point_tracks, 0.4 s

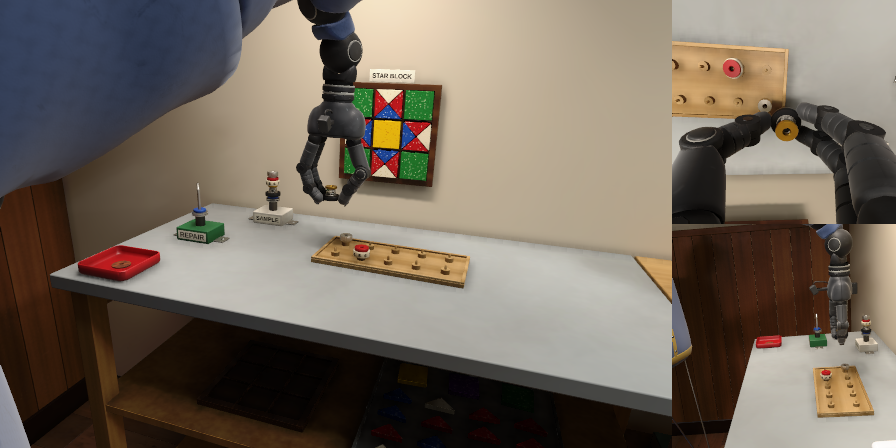R -8 -61 888, -6 95 31, -93 -17 31, 26, tips 0 -25 176, 15 23 178, -15 23 178. Camera 331, 3 -95 -31
0: (335.0, 130.8, 0.851)
1: (342.1, 193.9, 0.881)
2: (320.4, 190.5, 0.896)
3: (0.000, -0.025, 0.176)
4: (0.015, 0.023, 0.178)
5: (-0.015, 0.023, 0.178)

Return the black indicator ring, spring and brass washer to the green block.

0: (287.4, 104.1, 0.849)
1: (292.7, 167.8, 0.882)
2: (278.4, 165.8, 0.891)
3: (0.000, -0.018, 0.174)
4: (0.015, 0.017, 0.176)
5: (-0.015, 0.017, 0.177)
